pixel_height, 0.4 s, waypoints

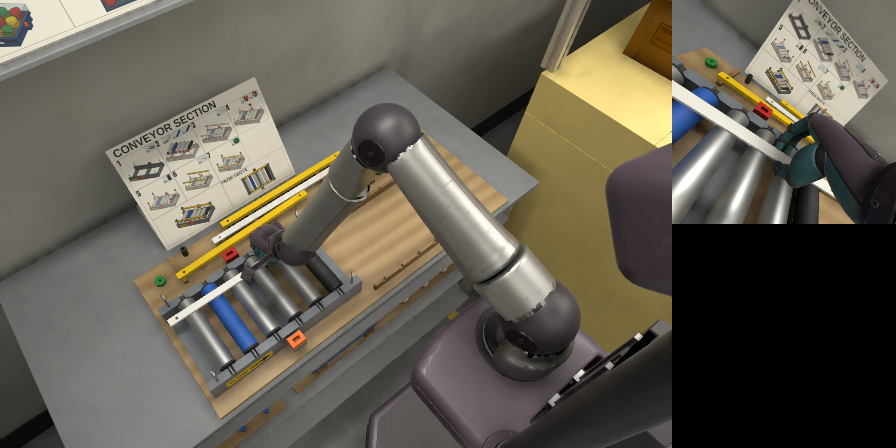R -177 1033 592, -4 100 5, -62 -6 78, 15, tips 15 31 124, 24 61 125, 7 61 125, -10 42 56, -22 42 51. Base. Camera 1130, -1 83 56, 100 1 0

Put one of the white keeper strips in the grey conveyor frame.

R256259112500500500511t500496500i500506500m500507500r500497505l501497505 B500500500
